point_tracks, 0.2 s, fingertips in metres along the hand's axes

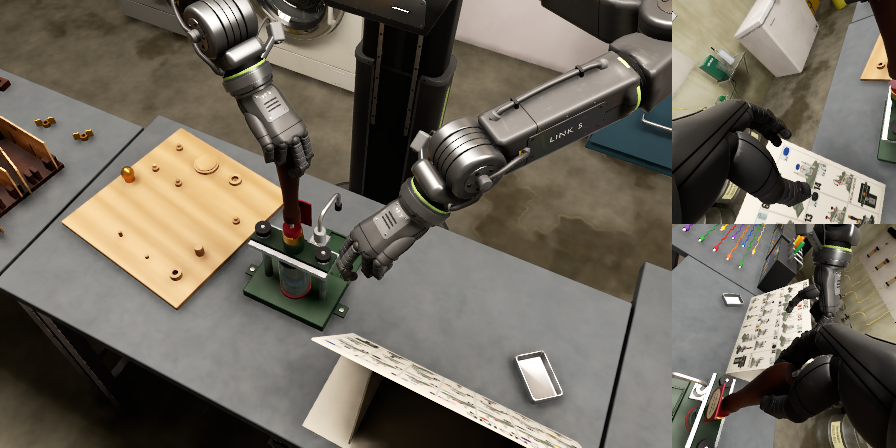R -68 -90 827, -2 59 81, 69 59 -42, 29, tips 14 18 105, 20 60 106, 5 59 105, -9 36 47, -18 35 43. L 48 50 787, -2 59 81, 92 -31 25, 50, tips 12 -8 104, 20 -70 106, 5 -71 105, -8 -34 56, -18 -33 50. Base. Camera 985, 2 -59 -81
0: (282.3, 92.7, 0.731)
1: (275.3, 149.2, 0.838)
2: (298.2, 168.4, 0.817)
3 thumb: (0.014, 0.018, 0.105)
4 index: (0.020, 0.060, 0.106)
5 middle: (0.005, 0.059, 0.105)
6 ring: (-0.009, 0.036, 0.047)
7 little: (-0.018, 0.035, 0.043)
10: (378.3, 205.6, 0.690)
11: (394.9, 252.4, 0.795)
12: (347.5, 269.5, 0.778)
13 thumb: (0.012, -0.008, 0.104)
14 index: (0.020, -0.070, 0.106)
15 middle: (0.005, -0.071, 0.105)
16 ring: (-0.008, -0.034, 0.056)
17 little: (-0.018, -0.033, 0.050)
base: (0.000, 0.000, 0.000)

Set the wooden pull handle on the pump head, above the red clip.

0: (282.7, 93.5, 0.732)
1: (279.4, 152.8, 0.836)
2: (295.2, 166.1, 0.822)
3 thumb: (0.016, 0.041, 0.098)
4 index: (0.019, 0.047, 0.102)
5 middle: (0.005, 0.049, 0.101)
6 ring: (-0.009, 0.035, 0.047)
10: (377.9, 205.3, 0.690)
11: (394.6, 252.2, 0.795)
12: (347.2, 269.3, 0.778)
13 thumb: (0.013, -0.008, 0.104)
17 little: (-0.017, -0.032, 0.049)
